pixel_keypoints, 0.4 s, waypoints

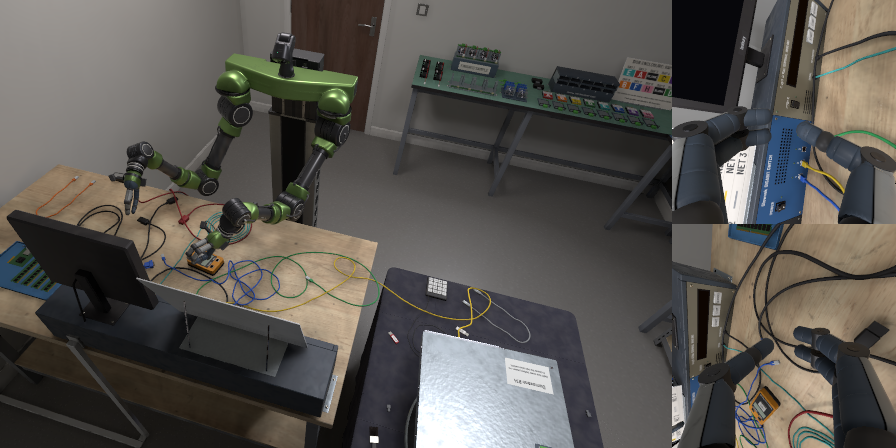R -806 -54 1515, -21 96 16, -26 -21 94, 22, tips 0 -20 145, 12 19 146, -12 19 147. L -494 130 1327, -71 67 -22, -2 29 96, 24, tips 0 21 130, 12 -20 130, -12 -20 130. Base. Camera 2107, 8 -70 -70

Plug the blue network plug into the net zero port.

R298433500t500500500i500501501m500500500 L373514498356558509357562505t500501500i500500500m500500500 B500501499
